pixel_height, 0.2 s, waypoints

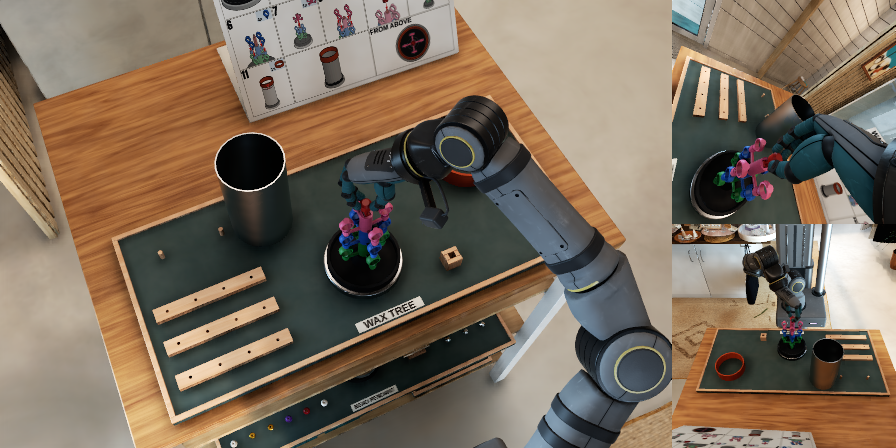R 36 769 446, 0 100 0, -93 0 35, 9, tips 13 29 104, 20 50 106, 5 50 105. Base. Camera 968, 0 88 47, 100 1 0

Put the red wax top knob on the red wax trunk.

R366203197503500495491t500505499i500496499m500498499 B500500500
